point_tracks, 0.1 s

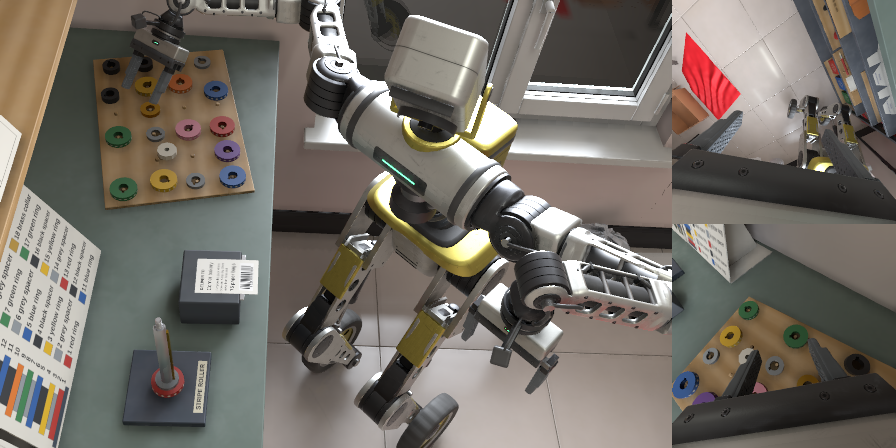R -415 -284 1710, -45 88 16, -84 -48 27, 65. L 245 200 1195, -10 61 78, -72 -59 37, 110. Base. Camera 1323, 9 -61 -78
0: (163.4, 38.0, 1.690)
1: (155.6, 98.3, 1.698)
2: (124.7, 81.1, 1.721)
10: (521.6, 315.1, 1.101)
11: (465.4, 329.2, 1.220)
12: (534.6, 386.2, 1.171)
base: (0.000, 0.000, 0.000)

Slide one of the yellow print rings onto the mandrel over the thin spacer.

0: (166.2, 31.1, 1.735)
1: (156.2, 89.5, 1.744)
2: (127.8, 71.6, 1.770)
10: (521.4, 315.1, 1.101)
11: (465.3, 329.3, 1.220)
12: (534.4, 386.3, 1.171)
